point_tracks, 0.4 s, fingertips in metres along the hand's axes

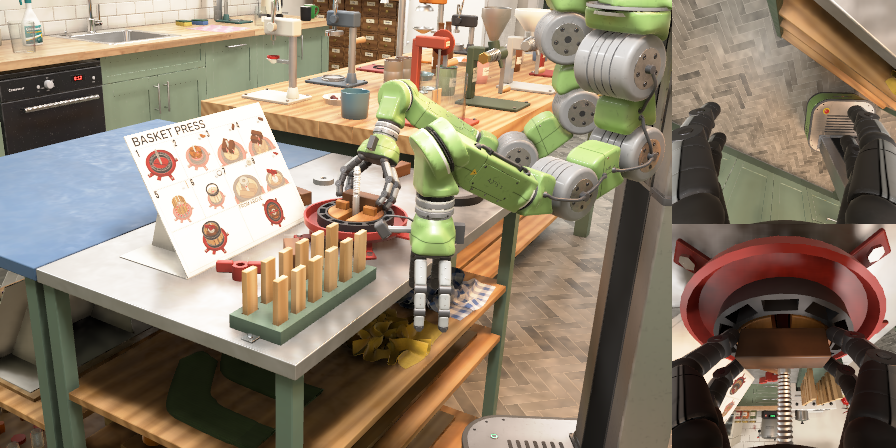R 63 -59 1700, -33 94 -13, 83 22 -51, 89, tips 19 -53 146, 18 52 147, -18 51 147, -18 -53 147. L 147 124 1202, -2 93 36, 4 -35 93, 126, tips 18 74 147, 18 -74 147, -18 -74 147, -18 74 147. Base. Camera 630, 2 -93 -36
0: (379.4, 148.5, 1.716)
1: (342.6, 192.4, 1.728)
2: (383.3, 202.0, 1.673)
3 thumb: (0.019, -0.053, 0.146)
4 index: (0.018, 0.052, 0.147)
5 middle: (-0.018, 0.051, 0.147)
6 ring: (-0.018, -0.053, 0.147)
10: (431.7, 230.5, 1.160)
11: (423.4, 280.5, 1.271)
12: (430.1, 321.6, 1.134)
13 thumb: (0.018, 0.074, 0.147)
14 index: (0.018, -0.074, 0.147)
15 middle: (-0.018, -0.074, 0.147)
16 ring: (-0.018, 0.074, 0.147)
base: (0.000, 0.000, 0.000)

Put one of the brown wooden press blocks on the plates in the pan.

0: (379.8, 141.2, 1.710)
1: (340.5, 184.8, 1.724)
2: (386.1, 195.4, 1.663)
3 thumb: (0.019, -0.059, 0.146)
4 index: (0.018, 0.059, 0.147)
5 middle: (-0.018, 0.058, 0.147)
6 ring: (-0.018, -0.059, 0.147)
10: (431.6, 230.4, 1.160)
11: (423.3, 280.4, 1.271)
12: (430.0, 321.5, 1.134)
